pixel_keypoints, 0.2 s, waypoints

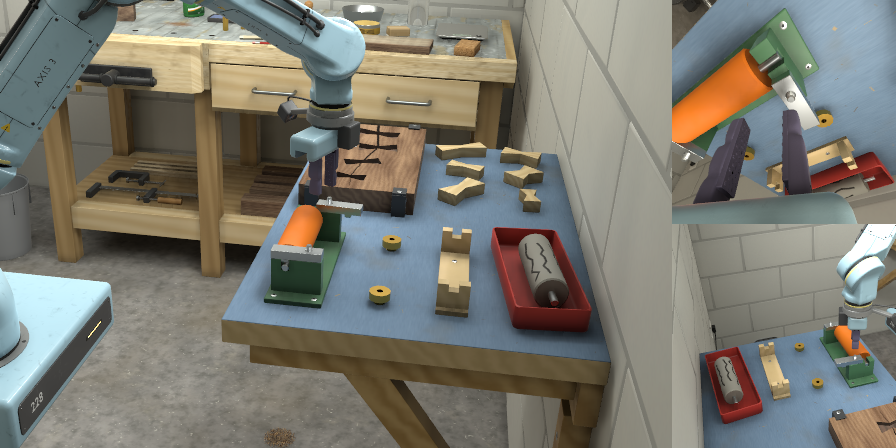R -11 -69 1250, -3 90 43, 52 -35 78, 31. Camera 571, 3 -91 -42

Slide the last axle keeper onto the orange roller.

R496314513489436511497419514
